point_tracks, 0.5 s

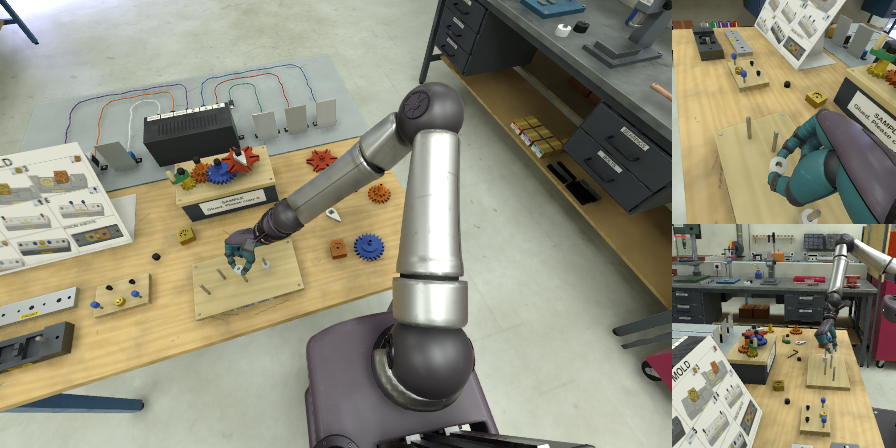R -255 113 790, -22 82 53, -89 -39 24, 8, tips 16 30 124, 16 61 125, 7 45 63, -10 43 56, -22 41 51. Base. Camera 837, 0 -53 -85
0: (240.2, 229.1, 0.727)
1: (242.2, 268.5, 0.787)
2: (233.4, 263.9, 0.794)
3: (0.016, 0.030, 0.124)
4: (0.016, 0.061, 0.125)
5: (0.007, 0.045, 0.063)
6: (-0.010, 0.043, 0.056)
7: (-0.022, 0.041, 0.051)
base: (0.000, 0.000, 0.000)

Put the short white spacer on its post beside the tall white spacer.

0: (241.3, 231.0, 0.736)
1: (241.9, 269.2, 0.797)
2: (235.8, 266.0, 0.802)
3: (0.017, 0.043, 0.120)
4: (0.018, 0.048, 0.121)
5: (0.007, 0.045, 0.062)
6: (-0.010, 0.044, 0.056)
7: (-0.021, 0.041, 0.051)
